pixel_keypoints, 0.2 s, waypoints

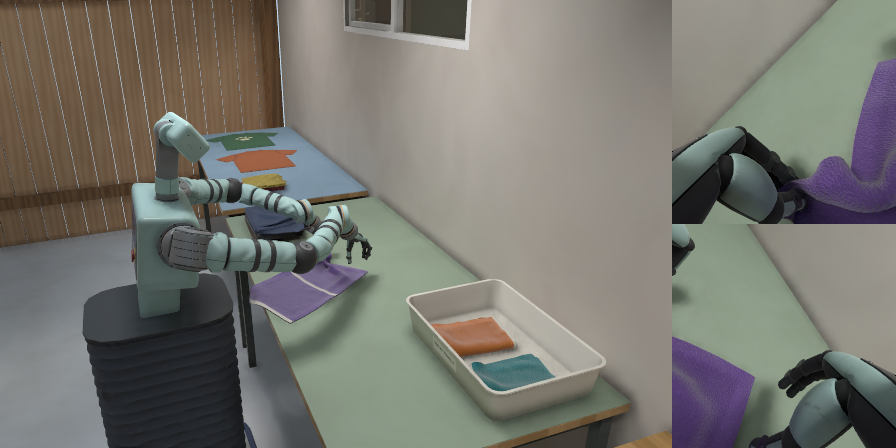R 73 118 1920, -1 93 36, 78 -22 59, 54, tips 13 6 104, 18 73 105, 4 73 105. L -32 99 2103, 2 92 39, -84 23 -50, 0, tips 12 -25 104, 18 -38 104, 3 -38 105. Base. Camera 939, -3 -92 -38

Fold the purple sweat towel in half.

R522501503512555502530545505t500499500i500500500m500500500 L491494500490538500495536499t503470486i496518489m501510494 B500500500
